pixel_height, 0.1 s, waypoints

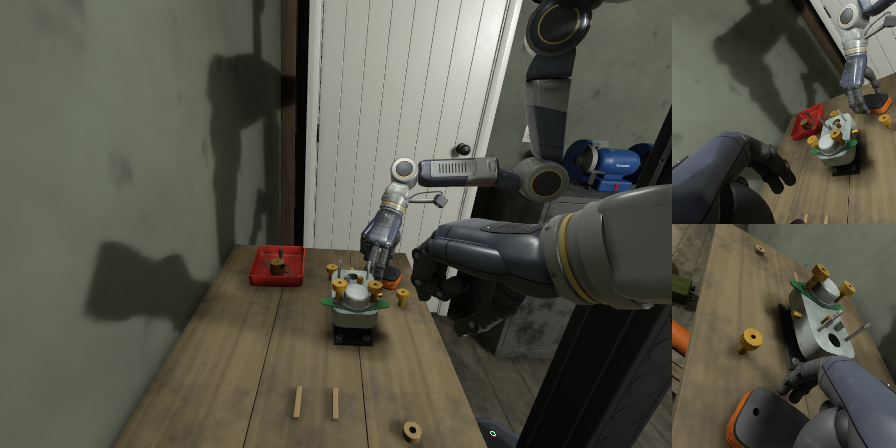R 135 399 675, 0 100 0, -49 0 -87, 68, tips 15 6 124, 24 89 126, 6 89 126, -10 40 66, -21 39 59. L 128 203 278, -16 95 26, 51 31 -81, 32, tips 15 -23 124, 24 -70 126, 7 -70 125, -10 -40 66, -21 -39 60. Base. Camera 430, 2 39 92, 100 -6 0

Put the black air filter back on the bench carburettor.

R381270025500501500499t500500500i500500500m500500500r500500499l500500500 L446304228500500500501t501501500i500500500m500500500r500500499l501500500 B500500500
